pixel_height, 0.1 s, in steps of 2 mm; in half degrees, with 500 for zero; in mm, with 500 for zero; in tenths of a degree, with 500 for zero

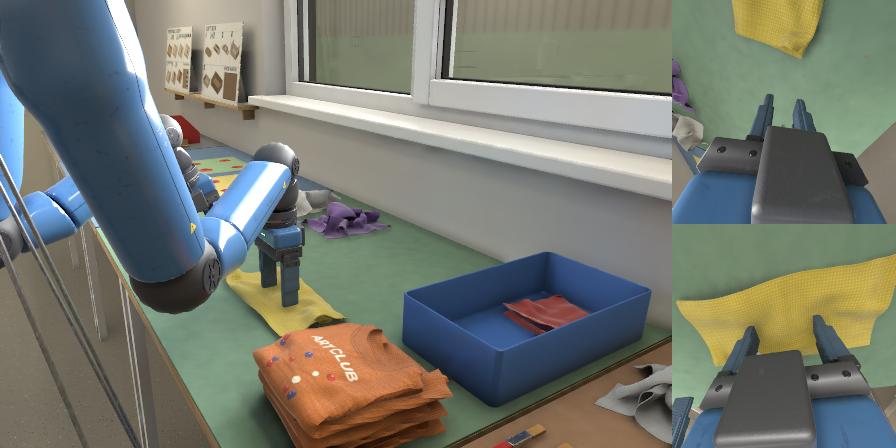R -100 410 861, 0 100 0, 50 0 -86, 78. L -248 362 991, 29 94 18, -79 34 -50, 30. Base. Camera 1209, 0 32 95, 100 0 0

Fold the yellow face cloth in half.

R278290398 B500500500
